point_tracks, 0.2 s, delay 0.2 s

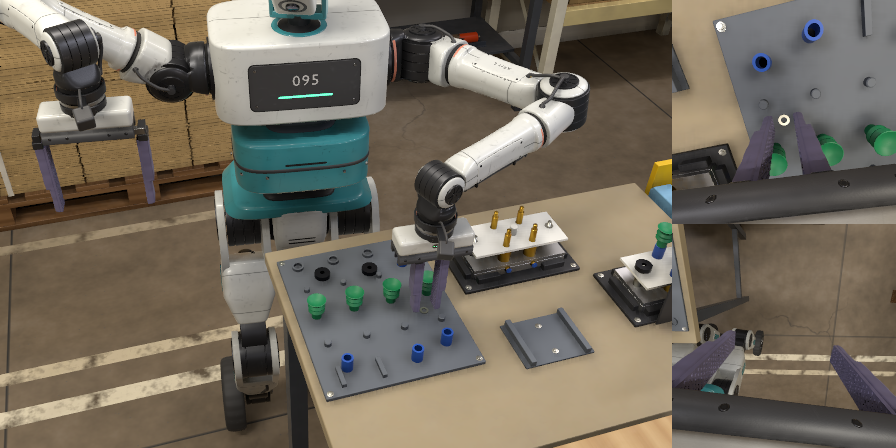R -362 -42 1198, -1 77 64, -99 10 -14, 128. L 158 137 1355, -1 77 64, -97 14 -18, 27. Base. Camera 991, 1 -77 -64
0: (89.4, 131.8, 1.122)
1: (152.2, 192.2, 1.208)
2: (55.3, 201.0, 1.188)
10: (430.4, 249.8, 1.278)
11: (411.7, 302.5, 1.350)
12: (436.7, 298.4, 1.359)
base: (0.000, 0.000, 0.000)

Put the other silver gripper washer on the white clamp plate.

0: (89.4, 131.8, 1.121)
1: (152.3, 192.2, 1.208)
2: (55.3, 201.1, 1.188)
10: (429.7, 255.4, 1.287)
11: (411.1, 307.5, 1.359)
12: (436.0, 303.4, 1.368)
